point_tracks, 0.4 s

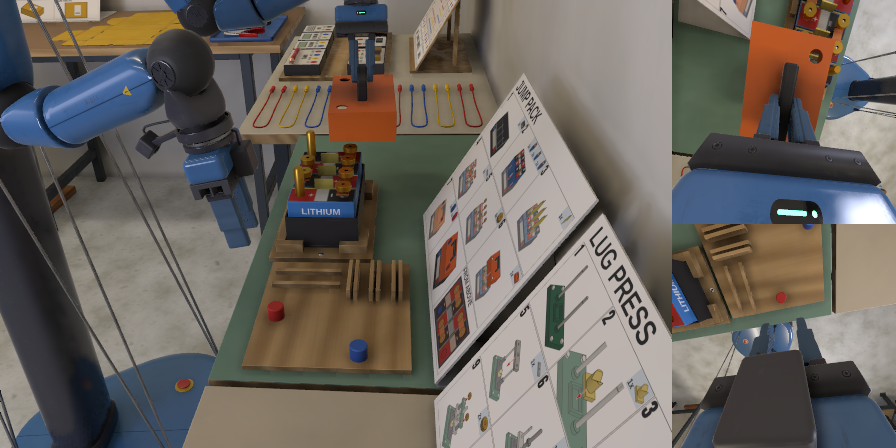R -123 6 810, 24 84 48, -10 51 -85, 36. L 49 -277 1153, 2 99 12, -100 2 6, 18. Base. Camera 570, -4 -86 -51
0: (210.3, 144.6, 0.752)
1: (245.6, 216.9, 0.834)
2: (235.8, 238.9, 0.787)
10: (360.2, 7.7, 1.138)
11: (351.2, 74.7, 1.154)
12: (371.5, 74.1, 1.151)
base: (0.000, 0.000, 0.000)

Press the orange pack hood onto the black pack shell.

0: (210.0, 144.4, 0.753)
1: (245.4, 216.7, 0.834)
2: (235.6, 238.8, 0.787)
10: (348.1, 8.0, 1.054)
11: (340.8, 80.1, 1.069)
12: (356.7, 79.8, 1.066)
